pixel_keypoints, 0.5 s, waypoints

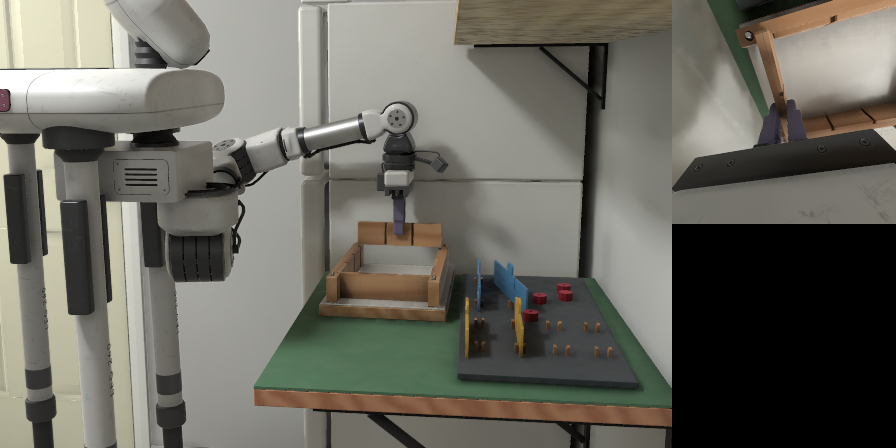R 129 8 1657, 1 98 18, -19 18 -97, 10. Base. Camera 1303, -1 -98 -18

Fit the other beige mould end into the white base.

R562426501563511498561514504 B500500500
